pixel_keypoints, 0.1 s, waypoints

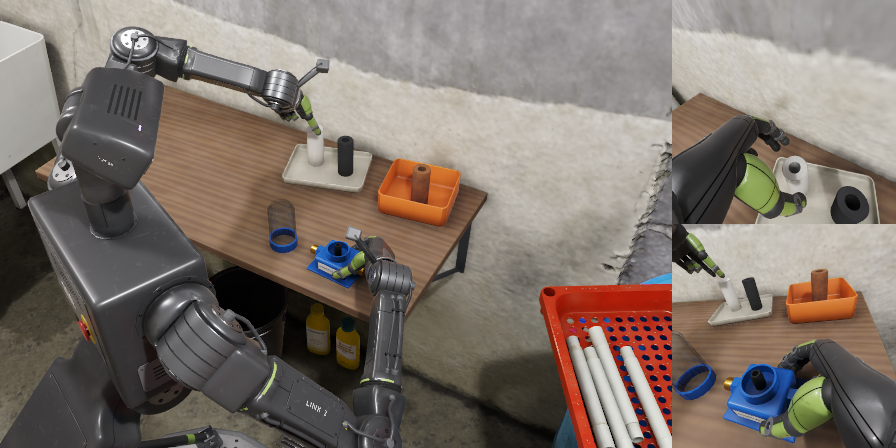R 29 77 1464, -59 25 77, 54 -58 61, 63, tips 16 4 126, 24 82 126, 7 82 125, -10 43 56, -22 42 51. L -59 -242 1665, 42 56 72, 36 62 -69, 64, tips 15 -7 124, 24 -86 126, 6 -87 125, -10 -40 66, -22 -39 59. Base. Camera 1063, -1 -74 -67

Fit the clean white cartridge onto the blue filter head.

R550536501504571504521540498t504538497i498478496m499483496r500499500l501499501 L450292502479358503469333500t500494500i500506500m500506500r500500500l500500500 B500500500
